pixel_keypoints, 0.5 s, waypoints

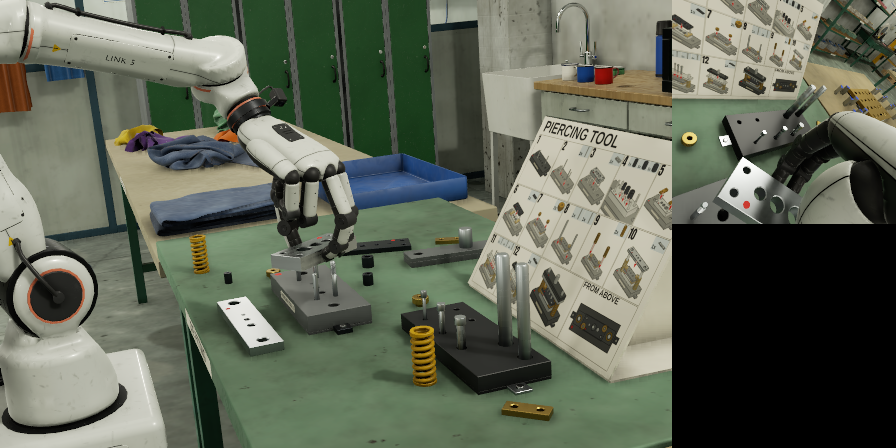R -31 28 1266, 8 97 23, 80 7 -59, 48, tips 22 31 177, 34 100 178, 8 100 178, -15 61 79, -31 59 72. Base. Camera 469, -9 -97 -24

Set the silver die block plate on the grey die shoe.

R468394535460511524493510545t502535490i498482495m499483494r500500500l501500500 B500500500
